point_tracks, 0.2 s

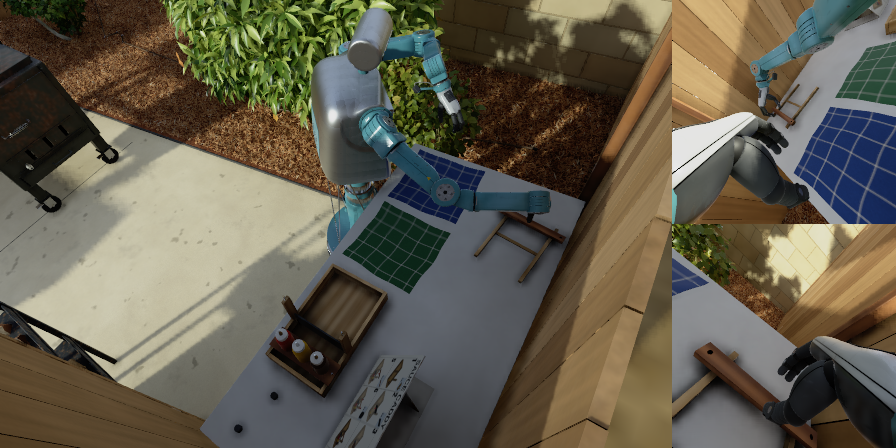R 715 -34 1448, 14 56 81, 67 -66 34, 44, tips 15 17 124, 21 76 125, 4 76 125. L 430 -380 1532, 16 57 81, -56 -62 55, 61, tips 15 -9 124, 21 -84 126, 4 -84 126. Base. Camera 1330, -15 -57 -81
0: (542.1, 192.8, 1.350)
1: (528.4, 219.4, 1.437)
2: (537.3, 207.8, 1.459)
3: (0.015, 0.017, 0.124)
4: (0.021, 0.076, 0.125)
5: (0.004, 0.076, 0.125)
10: (449.6, 98.0, 1.435)
11: (439.9, 118.6, 1.554)
12: (454.9, 128.9, 1.510)
13: (0.015, -0.009, 0.124)
14: (0.021, -0.084, 0.126)
15: (0.004, -0.084, 0.126)
base: (0.000, 0.000, 0.000)

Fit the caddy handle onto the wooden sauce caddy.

0: (540.7, 197.3, 1.370)
1: (527.3, 223.3, 1.456)
2: (536.1, 211.8, 1.478)
10: (449.7, 98.0, 1.435)
11: (440.0, 118.6, 1.554)
12: (455.0, 128.9, 1.510)
